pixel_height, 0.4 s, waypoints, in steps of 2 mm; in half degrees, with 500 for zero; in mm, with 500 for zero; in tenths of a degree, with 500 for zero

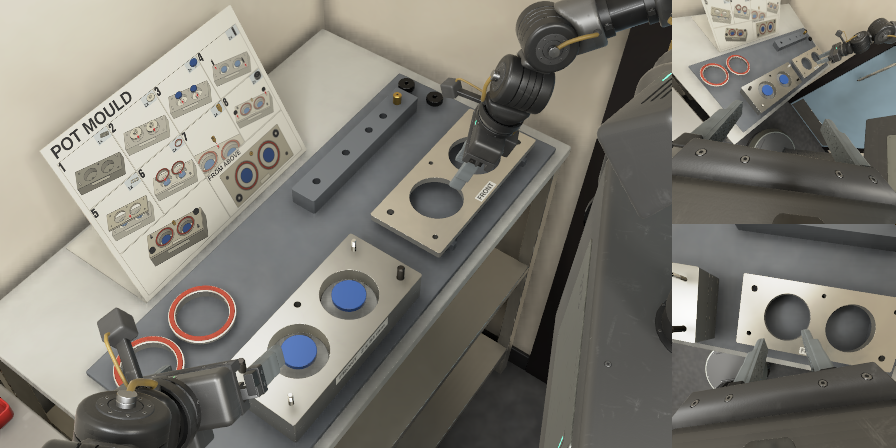R 188 1054 966, -32 94 8, 25 1 97, 49. L -127 767 438, 23 66 72, 95 -32 0, 110. Base. Camera 2001, -1 78 63, 100 1 0

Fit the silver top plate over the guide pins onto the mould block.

R470156464501533499499 L217368617 B500500500
